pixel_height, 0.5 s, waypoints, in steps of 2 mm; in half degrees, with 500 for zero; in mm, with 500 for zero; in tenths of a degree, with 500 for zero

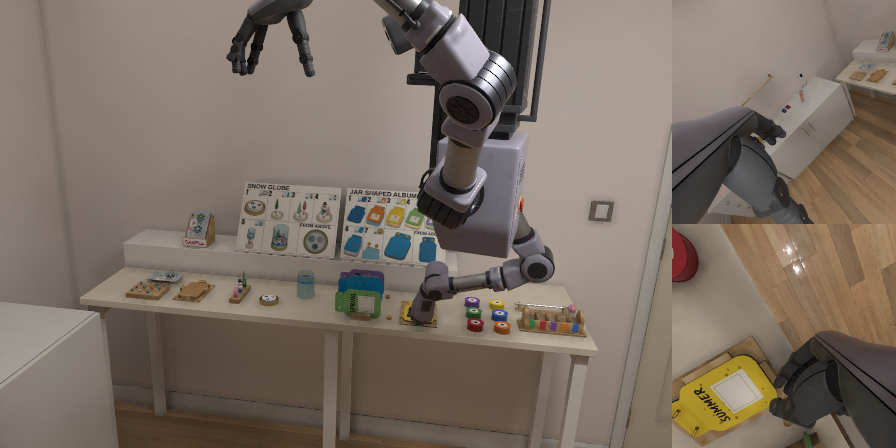R 304 864 1805, -25 48 84, 1 87 -49, 12, tips 15 33 125, 22 61 125, 5 60 125, -11 40 66, -27 37 59. L -98 30 982, 0 100 0, 93 0 -37, 96, tips 15 12 123, 26 -105 124, 5 -106 125, -16 -106 122, -40 -102 103. Base. Camera 1783, 1 29 96, 100 -2 0

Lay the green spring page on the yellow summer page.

R414306467533457468501t500500499i500500500m500500501r500500500l500501500 B500500500
